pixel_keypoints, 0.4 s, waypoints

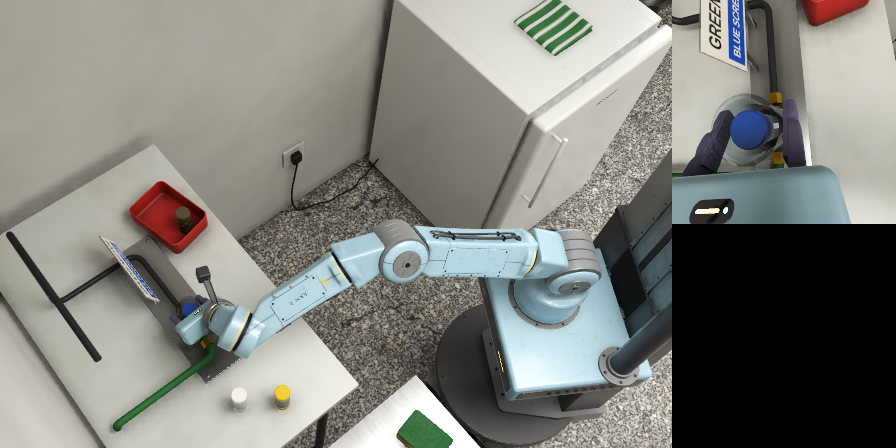R -283 160 1587, -56 -21 80, 73 -58 36, 54. Base. Camera 1583, 5 -49 -87

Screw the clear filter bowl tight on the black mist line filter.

R383652496349628502378605497 B500500500
